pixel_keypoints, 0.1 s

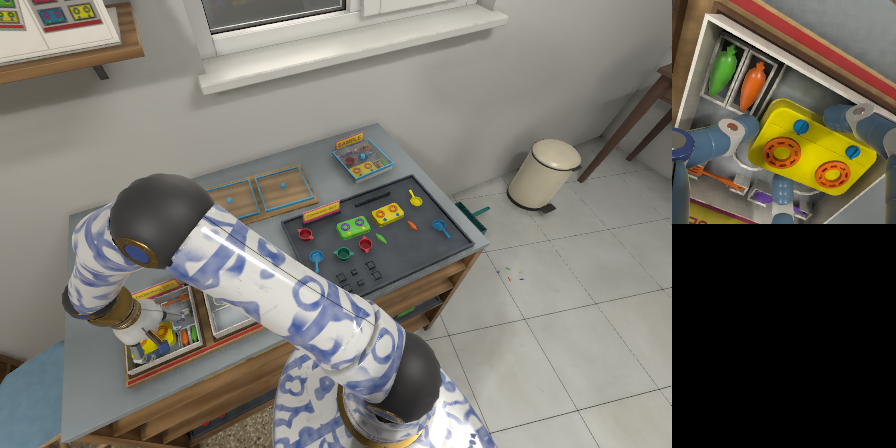R -401 252 731, 0 54 84, -91 34 -22, 57, tips 0 -29 146, 37 20 147, -33 18 146. Base. Camera 780, 0 -61 -79

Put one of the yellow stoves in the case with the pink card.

R300639503345651503308674500t500499500i501500500m499500500 B500500500
